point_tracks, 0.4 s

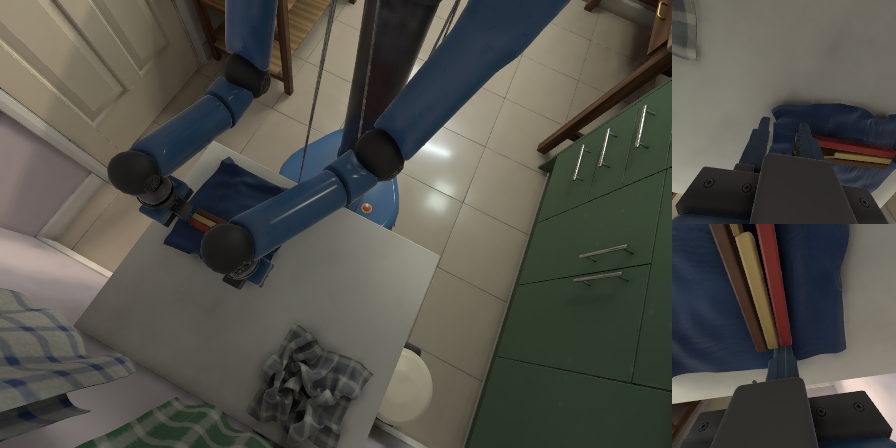R -362 -20 735, -8 30 95, -45 84 -30, 0. L -181 103 670, -9 30 95, -89 -45 6, 36. Base. Camera 1521, 8 -30 -95
0: (161.2, 195.4, 0.621)
1: (186.5, 211.1, 0.738)
2: (181.5, 218.0, 0.732)
10: (241.1, 260.4, 0.556)
11: (241.1, 264.4, 0.672)
12: (263.7, 276.3, 0.668)
base: (0.000, 0.000, 0.000)

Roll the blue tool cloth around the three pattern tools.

0: (157.7, 194.3, 0.612)
1: (184.2, 210.4, 0.730)
2: (178.5, 217.2, 0.724)
10: (240.1, 261.2, 0.556)
11: (240.4, 265.0, 0.672)
12: (262.9, 276.9, 0.669)
